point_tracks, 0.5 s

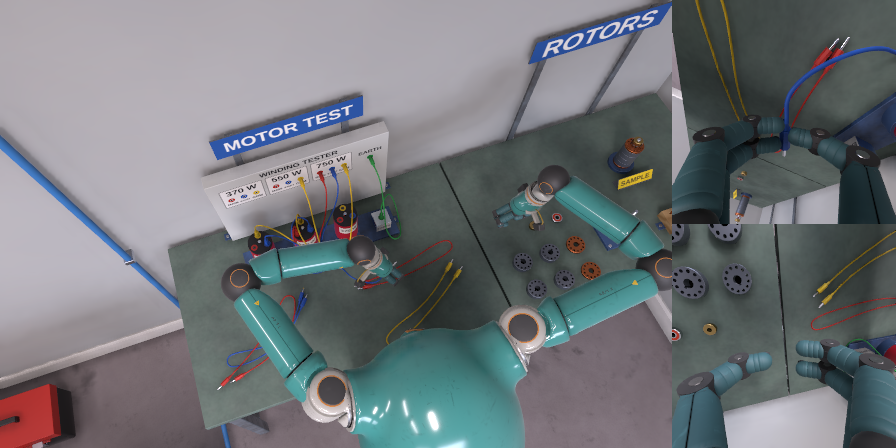R 478 -11 1479, -16 40 90, -95 20 -26, 23, tips 0 -20 129, 12 19 131, -12 19 130. L 150 135 1514, 38 30 88, -67 -57 48, 4, tips 0 12 130, 12 -7 130, -12 -10 131. Base. Camera 1548, -5 -43 -90
0: (528.8, 200.1, 1.370)
1: (514.1, 217.7, 1.484)
2: (500.9, 220.6, 1.473)
3: (0.000, -0.020, 0.129)
4: (0.012, 0.019, 0.131)
5: (-0.012, 0.019, 0.130)
10: (374.6, 260.4, 1.409)
11: (384.8, 268.0, 1.520)
12: (390.8, 273.1, 1.508)
13: (0.000, 0.012, 0.130)
14: (0.012, -0.007, 0.130)
15: (-0.012, -0.010, 0.131)
base: (0.000, 0.000, 0.000)

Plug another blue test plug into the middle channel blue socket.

0: (528.8, 200.0, 1.370)
1: (514.2, 217.5, 1.484)
2: (500.9, 220.5, 1.473)
3: (0.000, -0.021, 0.129)
10: (332.6, 238.2, 1.349)
11: (351.9, 242.6, 1.457)
12: (358.2, 243.6, 1.446)
13: (0.000, -0.005, 0.118)
14: (0.012, 0.005, 0.123)
15: (-0.012, 0.007, 0.122)
